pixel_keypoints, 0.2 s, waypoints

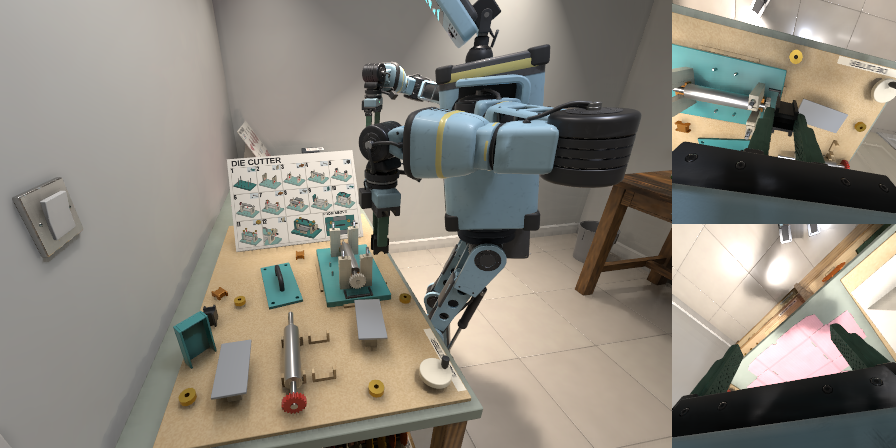R 151 -384 1279, 3 90 44, -36 42 -83, 110. L 97 29 691, 4 90 43, 14 42 -89, 25. Base. Camera 1359, -3 -90 -43

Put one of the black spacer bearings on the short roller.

R536311500 L523437548524516554522506536 B500500500
